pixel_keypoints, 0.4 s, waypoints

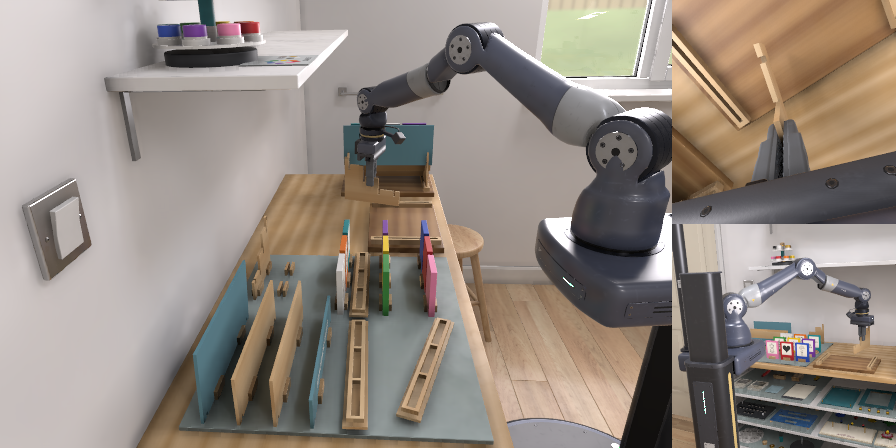R 98 -120 1409, 0 91 41, -37 38 -85, 4. Base. Camera 581, -2 -91 -40

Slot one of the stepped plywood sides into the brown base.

R560367533558427529557430534 B500500500
